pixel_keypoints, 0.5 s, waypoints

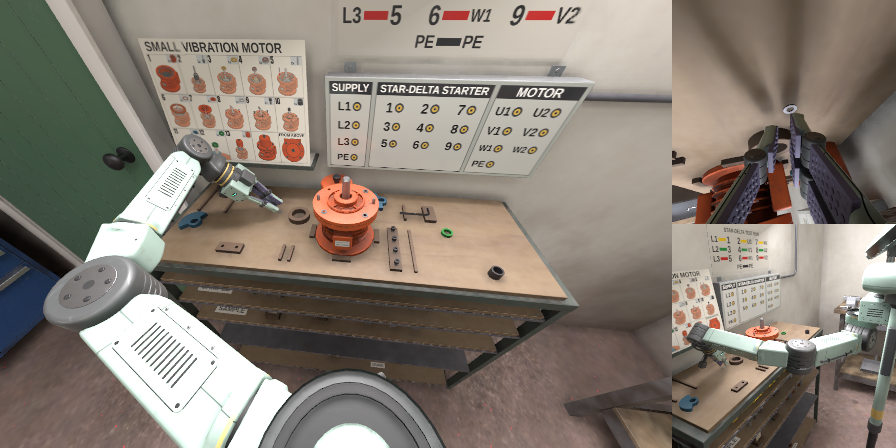R -196 -60 701, 63 45 64, 3 -83 56, 12. Base. Head 9 43. Camera 492, 0 -73 -68

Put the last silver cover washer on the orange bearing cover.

R410444520442481518443469518 B500500500
